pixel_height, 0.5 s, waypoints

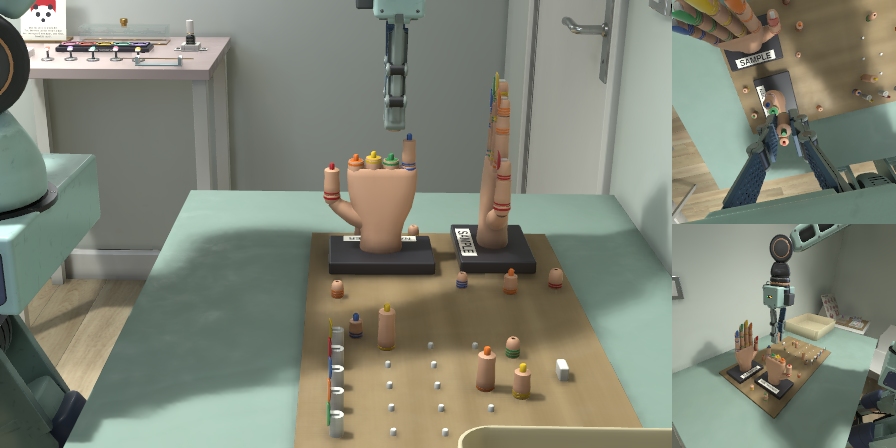R 75 320 1258, 0 100 -1, 0 -1 -100, 18. Base. Camera 546, 0 35 94, 100 0 0

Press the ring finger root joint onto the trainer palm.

R391104227501501500482 B500500500
